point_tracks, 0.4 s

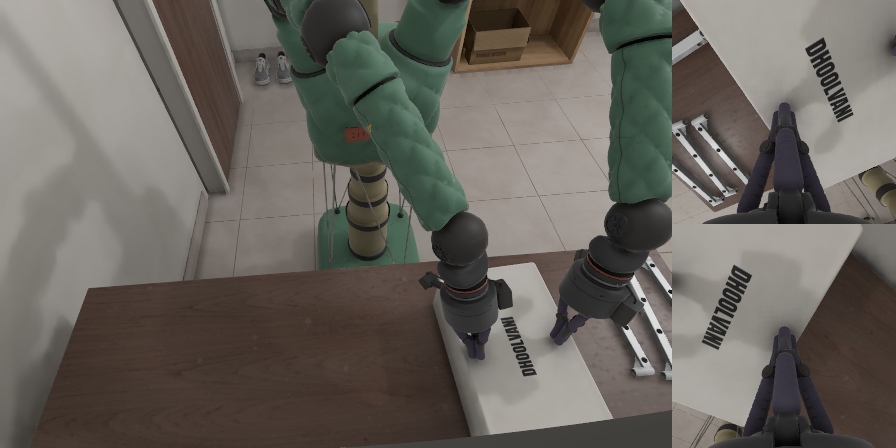R 242 219 669, 28 82 50, -40 58 -71, 2. L 391 195 675, -10 80 59, -99 -2 -13, 2. Camera 818, -6 -60 -80
0: (467.8, 300.1, 0.608)
1: (476.4, 344.8, 0.677)
2: (474.5, 355.1, 0.661)
10: (593.0, 286.3, 0.604)
11: (553.4, 334.9, 0.674)
12: (564.9, 334.7, 0.677)

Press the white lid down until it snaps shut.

0: (465.7, 303.9, 0.621)
1: (474.4, 348.0, 0.688)
2: (472.7, 357.3, 0.674)
10: (587.9, 290.0, 0.617)
11: (550.0, 337.4, 0.686)
12: (560.3, 337.2, 0.689)
